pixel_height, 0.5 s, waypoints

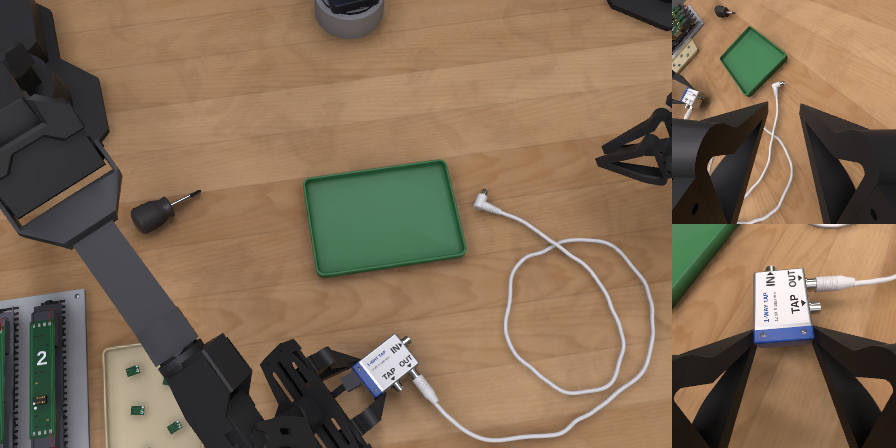R 33 835 139, 56 72 40, 59 -1 -81, 44. L 314 735 377, -74 67 11, 49 41 77, 28. Camera 863, 0 93 37, 100 0 0

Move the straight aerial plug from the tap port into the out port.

R359389011501502502496 L615151130500500500499
